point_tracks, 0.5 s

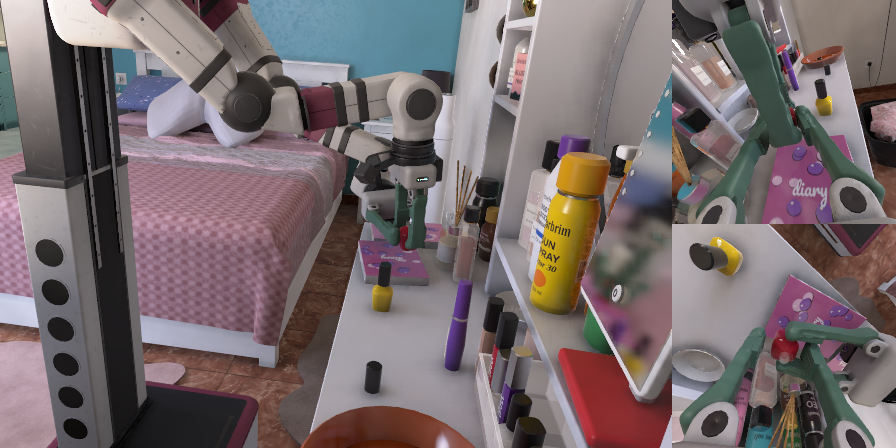R 117 11 815, 2 90 44, -23 -43 88, 46. L 116 14 830, 23 48 -85, -97 12 -19, 28. Camera 375, 6 -94 -35
0: (410.9, 158.5, 0.762)
1: (415.0, 238.8, 0.786)
2: (400.4, 220.9, 0.844)
10: (382.9, 199.7, 0.932)
11: (391.4, 233.6, 0.825)
12: (419.3, 229.9, 0.835)

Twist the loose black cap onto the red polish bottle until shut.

0: (408.9, 136.1, 0.704)
1: (414.1, 222.5, 0.730)
2: (396.4, 207.6, 0.779)
10: (382.9, 199.6, 0.932)
11: (399.7, 232.4, 0.828)
12: (411.2, 230.9, 0.832)
